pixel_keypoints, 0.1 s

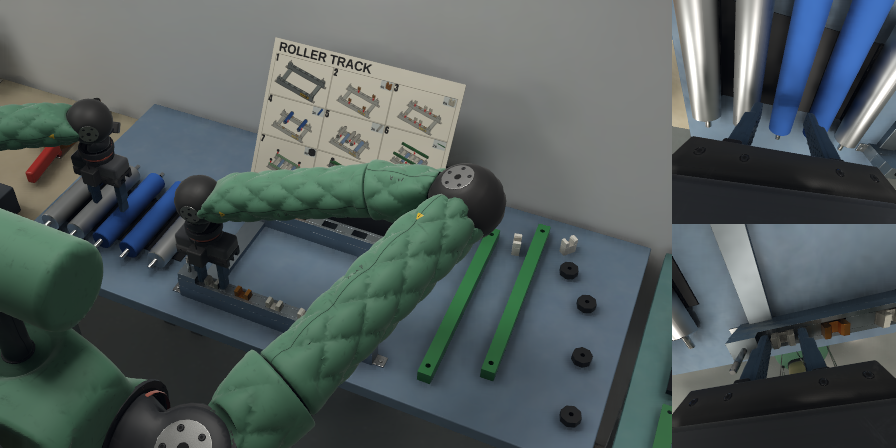R -239 106 1700, 2 72 69, 91 28 -32, 38. L -476 -49 1838, 1 72 69, 90 29 -31, 57. Base. Camera 1322, -1 -72 -69

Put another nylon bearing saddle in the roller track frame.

R372500490365559492394575489 L264398500
